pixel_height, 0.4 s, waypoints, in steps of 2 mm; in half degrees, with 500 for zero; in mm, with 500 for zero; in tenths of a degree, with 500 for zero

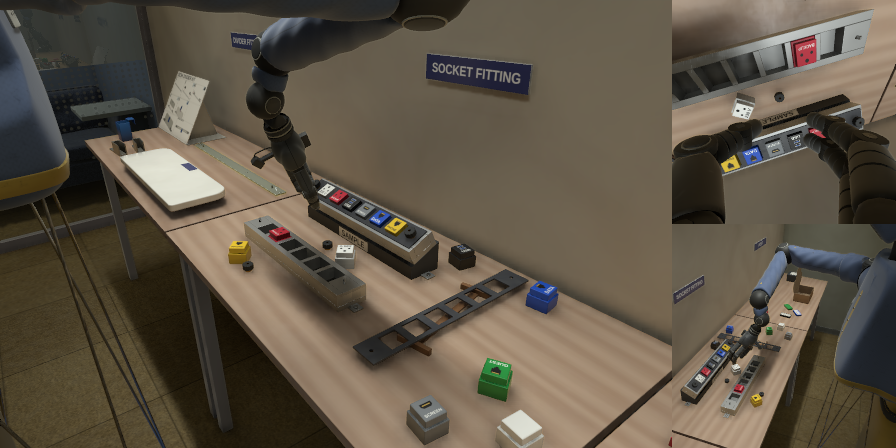R -82 436 1096, 26 90 34, -32 -25 91, 56, tips 0 -40 176, 15 38 178, -15 38 178. Base. Camera 1396, -2 43 90, 100 4 0

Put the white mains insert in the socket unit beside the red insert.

R339212458485526518501t500500500i500500500m500500500 B500500500
